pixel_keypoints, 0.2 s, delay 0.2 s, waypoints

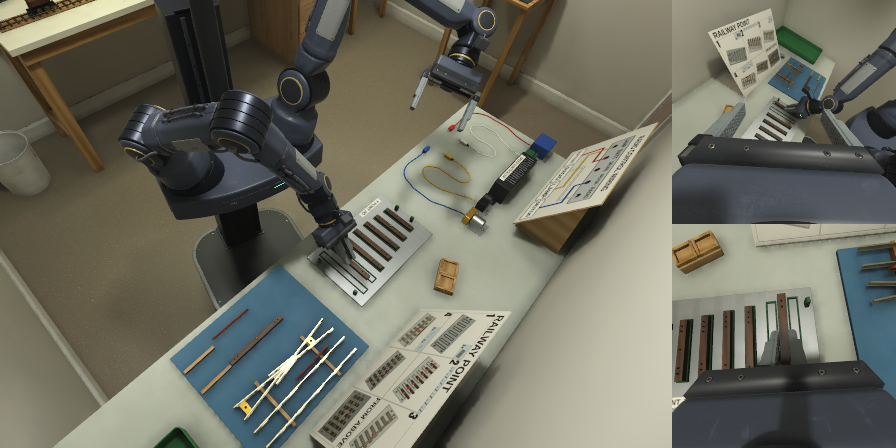R 34 91 1086, 39 81 44, -69 58 -44, 13. L 234 -250 916, -40 92 -1, -91 -40 -6, 110. Base. Camera 1015, 7 -55 -83

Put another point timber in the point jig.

R500496523519545520515552525 L622266499575319500625355499 B500500500
